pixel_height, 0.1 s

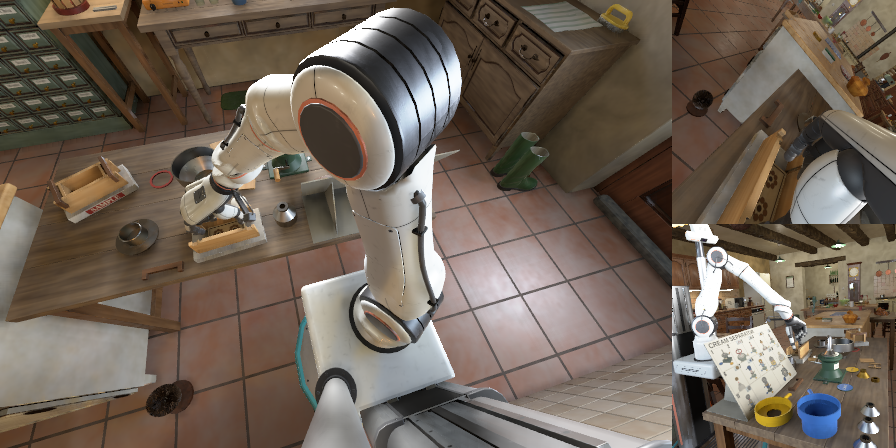R -344 653 346, -7 99 15, -94 -2 -33, 64, tips 21 8 177, 21 125 178, 9 62 105, -14 57 94, -30 55 85. Base. Camera 739, 0 88 47, 100 0 0

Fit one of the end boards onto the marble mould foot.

R215211132502498504485t500511500i500488499m500500500r500500500l501500500 B500500500
